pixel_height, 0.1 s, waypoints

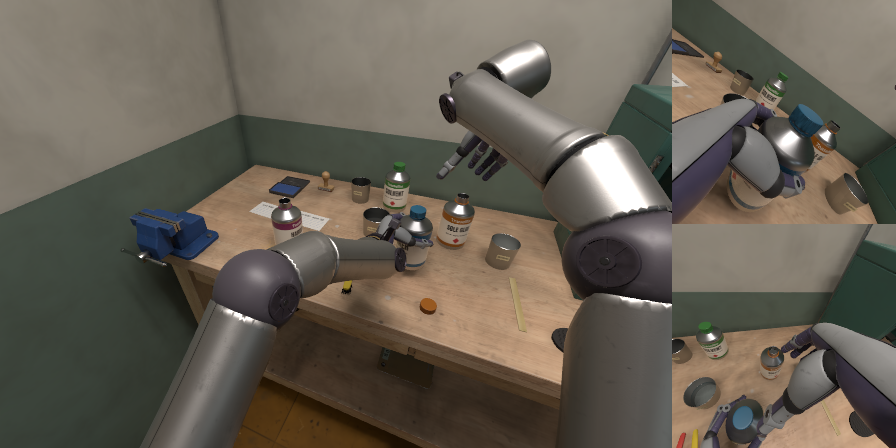R 275 284 597, -30 92 26, 83 12 54, 106, tips 16 -10 136, 28 111 138, 5 113 138, -17 111 134. L 216 468 606, 91 35 22, 24 0 -97, 68, tips 18 -10 137, 26 -95 138, 6 -95 137, -16 -97 134. Camera 580, 0 59 81, 100 0 0

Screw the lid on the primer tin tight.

R468165294513490510500t500498500i501504498m500502500r500505500 L418236098500501500485t501465494i500516500m499512498r499507500
